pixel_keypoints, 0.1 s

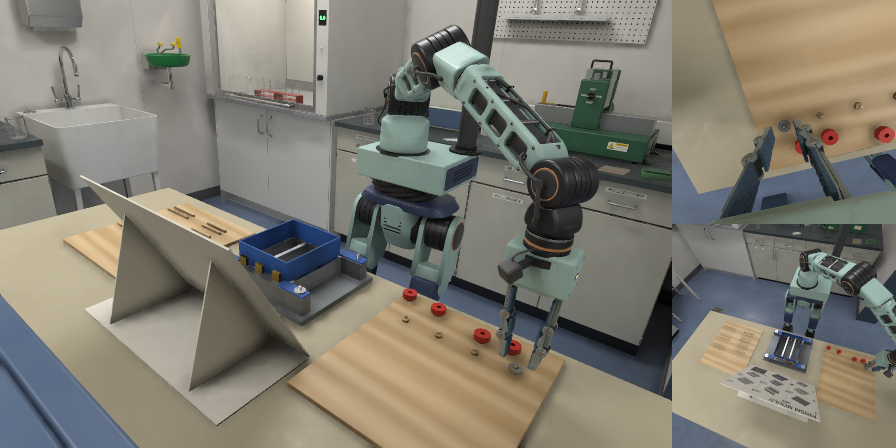R 297 200 721, -4 92 40, -77 -28 58, 36. Base. Camera 521, 3 -92 -40

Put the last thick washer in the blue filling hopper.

R697591501701699499663675503 B500500500
